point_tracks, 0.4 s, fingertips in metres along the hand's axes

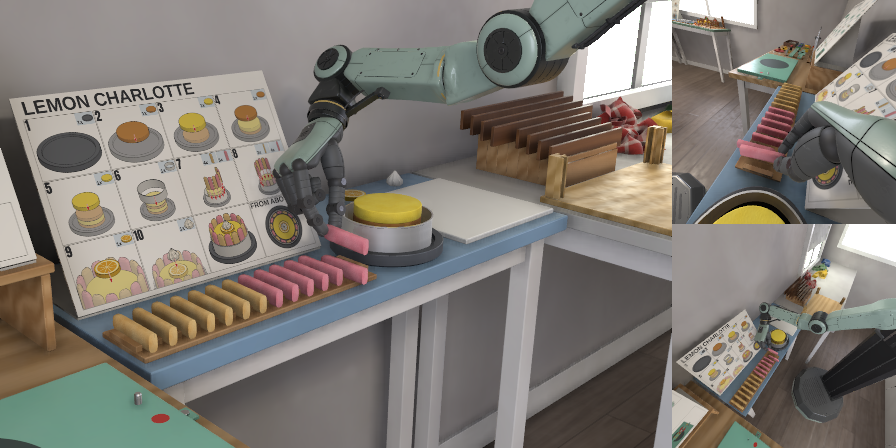R -12 -2 1316, 26 96 -2, -75 19 -63, 0, tips 19 46 148, 21 71 150, 8 53 78, -14 50 69. Base. Camera 486, 2 -95 -32
0: (306.0, 144.5, 1.319)
1: (332.1, 220.6, 1.322)
2: (322.0, 223.1, 1.310)
3 thumb: (0.019, 0.046, 0.148)
4 index: (0.021, 0.071, 0.150)
5 middle: (0.008, 0.053, 0.078)
6 ring: (-0.014, 0.050, 0.069)
base: (0.000, 0.000, 0.000)

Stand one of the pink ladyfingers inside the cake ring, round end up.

0: (334.6, 117.1, 1.332)
1: (331.9, 196.6, 1.340)
2: (323.5, 195.6, 1.325)
3 thumb: (0.020, 0.056, 0.145)
4 index: (0.022, 0.063, 0.147)
5 middle: (0.008, 0.054, 0.076)
6 ring: (-0.014, 0.052, 0.067)
